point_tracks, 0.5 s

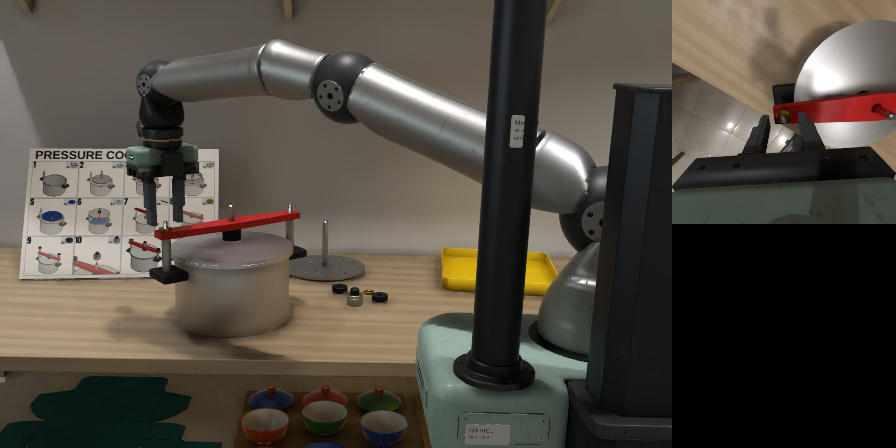R -292 -13 1261, -2 97 23, 78 -13 61, 37. Base. Camera 498, 2 -97 -23
0: (161.7, 145.6, 1.233)
1: (148.3, 217.6, 1.243)
2: (179.3, 213.5, 1.278)
base: (0.000, 0.000, 0.000)

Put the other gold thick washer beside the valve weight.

0: (162.0, 152.8, 1.236)
1: (148.7, 224.6, 1.246)
2: (179.5, 220.3, 1.281)
